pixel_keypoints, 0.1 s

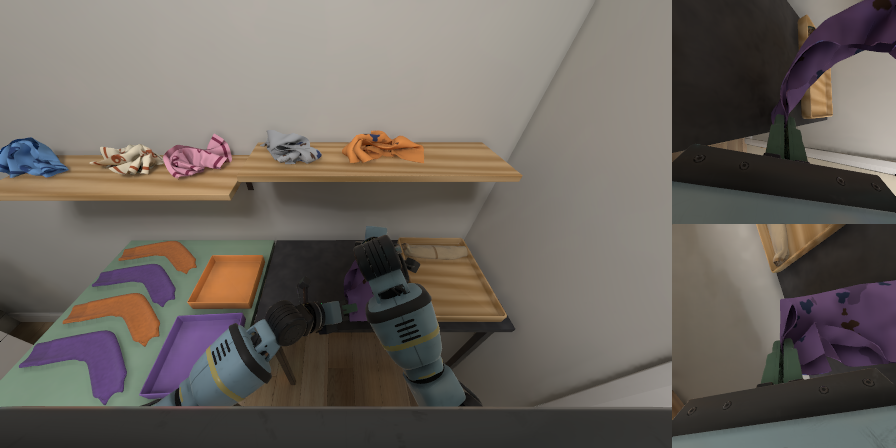R 100 60 621, 12 -1 99, -9 100 2, 3. L 43 234 624, 73 11 68, 66 -36 -66, 3. Base. Head 0 42. Camera 680, 0 -74 -67

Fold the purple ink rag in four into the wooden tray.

R536545542533529534532545534 L481635505517628501510631506 B500500500
